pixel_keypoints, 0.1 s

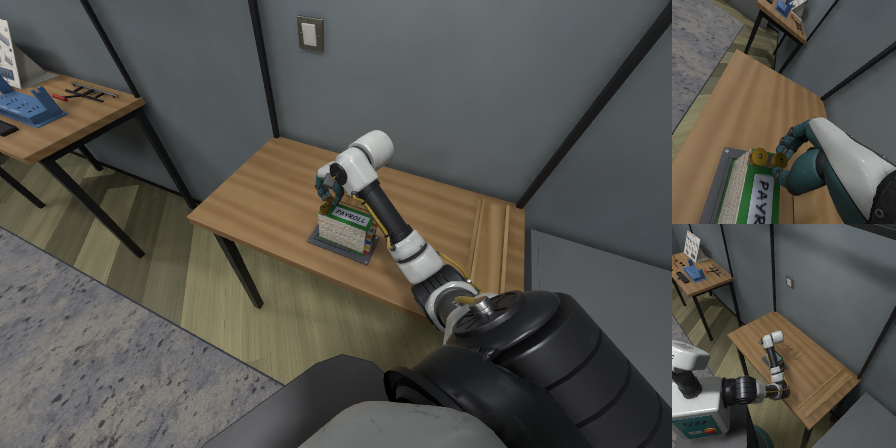R -13 -69 735, 0 64 77, -71 -54 45, 17, tips 15 32 124, 24 65 125, 6 63 125, -10 40 62, -21 39 56. Base. Head -34 49. Camera 660, 1 -64 -77

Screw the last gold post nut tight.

R494408499495465502492457497t501508498i499495499m500495498r500500499l500500498 B500500500 E500500
